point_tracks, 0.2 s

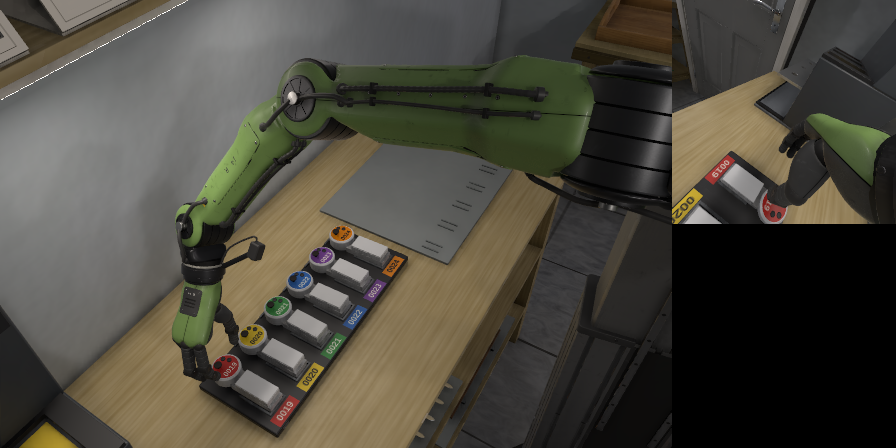R -183 210 921, 22 70 68, -42 70 -58, 51, tips 15 14 124, 23 79 126, 6 80 126, -10 40 66. Base. Camera 918, -5 -72 -70
0: (191.8, 309.8, 0.839)
1: (232.3, 336.2, 0.941)
2: (208.7, 372.9, 0.900)
3: (0.015, 0.014, 0.124)
4: (0.023, 0.079, 0.126)
5: (0.006, 0.080, 0.126)
6: (-0.010, 0.040, 0.066)
base: (0.000, 0.000, 0.000)

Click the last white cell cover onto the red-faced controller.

done
